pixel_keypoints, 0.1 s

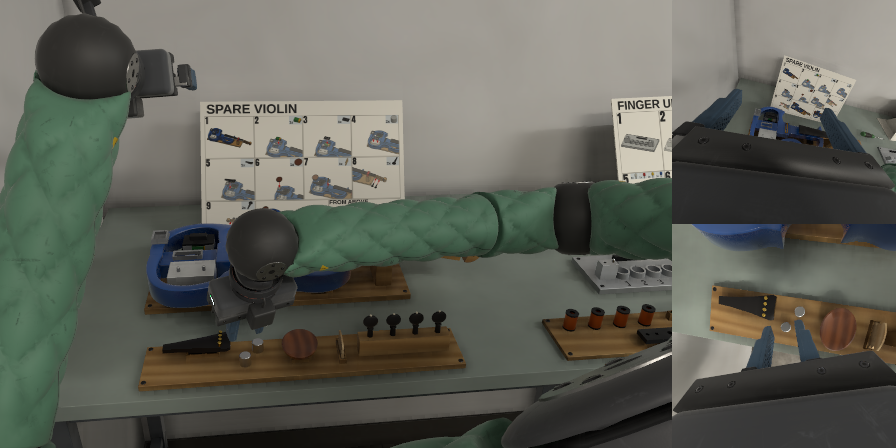R -134 153 914, -21 62 76, 88 -21 42, 30. L -244 -175 779, -7 -13 99, 99 -9 6, 110. Base. Camera 1503, 1 -88 -47

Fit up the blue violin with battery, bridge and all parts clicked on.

R419595505394667504425653505 L280276500359286500255297500 B500500500
